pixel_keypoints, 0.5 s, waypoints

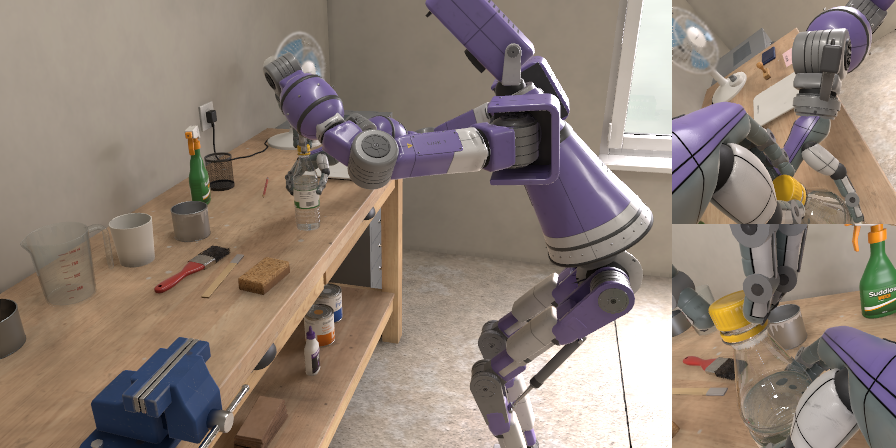R -77 -88 1574, -18 89 -41, -96 -8 26, 54, tips 15 12 124, 21 79 125, 4 82 125, -12 80 121. L -75 -191 1529, 3 91 40, -16 40 -90, 23, tips 16 -30 124, 21 -66 125, 3 -68 125, -12 -62 122. Camera 1529, -4 -92 -40

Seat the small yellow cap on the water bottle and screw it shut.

R478386500480448501458445499t499534492i499480496m500488498r500495499 L466311501465388499472380502t500503500i500497500m500497500r500497500
